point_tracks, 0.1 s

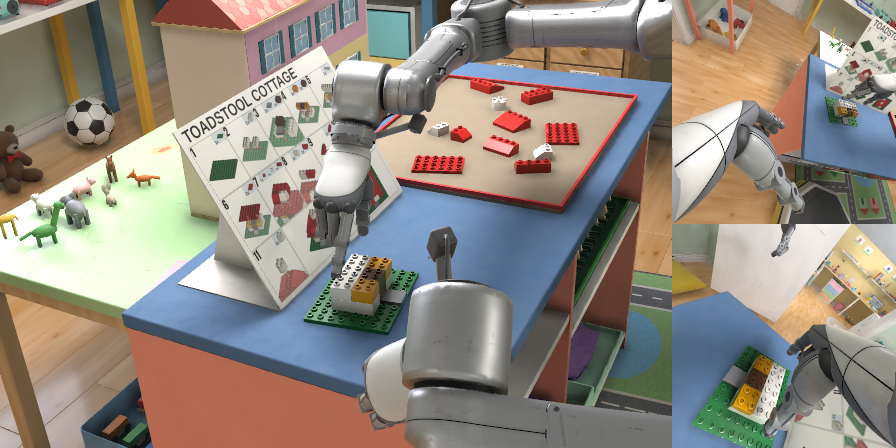R 24 35 1254, 6 88 47, -39 46 -80, 74, tips 9 -10 133, 16 112 134, 7 47 80, -11 44 71. L 105 144 854, 53 16 84, 81 -40 -43, 104, tips 9 10 133, 25 -112 135, 6 -113 135, -11 -113 131. Base. Camera 716, -7 -88 -48
0: (346.6, 172.4, 1.198)
1: (363.1, 232.3, 1.292)
2: (339.0, 263.5, 1.217)
3: (0.009, -0.010, 0.133)
4: (0.016, 0.112, 0.134)
5: (0.007, 0.047, 0.080)
6: (-0.011, 0.044, 0.071)
10: (382.9, 367.1, 0.754)
11: (496.9, 348.1, 0.828)
12: (388.8, 389.1, 0.881)
13: (0.009, 0.010, 0.133)
14: (0.025, -0.112, 0.135)
15: (0.006, -0.113, 0.135)
16: (-0.011, -0.113, 0.131)
base: (0.000, 0.000, 0.000)

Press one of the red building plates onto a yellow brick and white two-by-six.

0: (346.4, 172.6, 1.198)
1: (363.0, 232.4, 1.292)
2: (338.7, 263.8, 1.217)
3: (0.008, -0.011, 0.133)
10: (382.9, 367.3, 0.754)
11: (496.9, 348.2, 0.828)
12: (388.8, 389.1, 0.881)
